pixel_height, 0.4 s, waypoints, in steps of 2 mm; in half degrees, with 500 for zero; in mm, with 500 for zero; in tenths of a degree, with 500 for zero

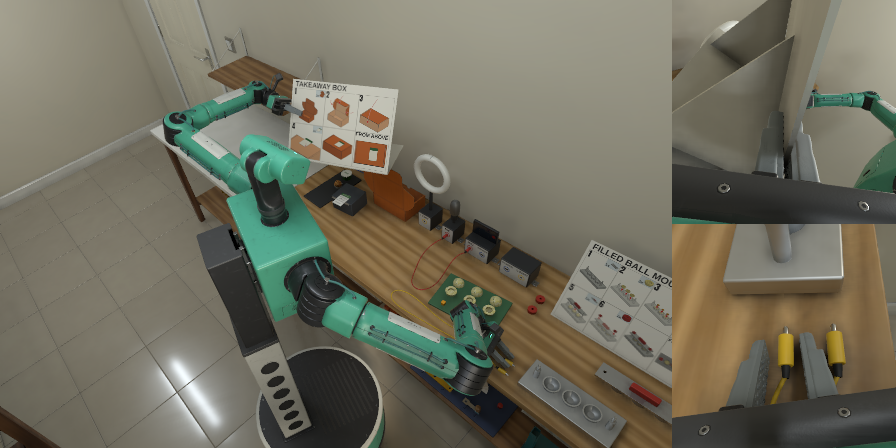R 388 1411 751, 62 63 -47, -60 0 -80, 27. L -251 899 1560, 82 24 -52, -35 -51 -79, 3. Base. Camera 2247, -9 69 72, 99 12 0

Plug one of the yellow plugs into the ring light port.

R506359416500500500473 L299112674499500498497 B500500500
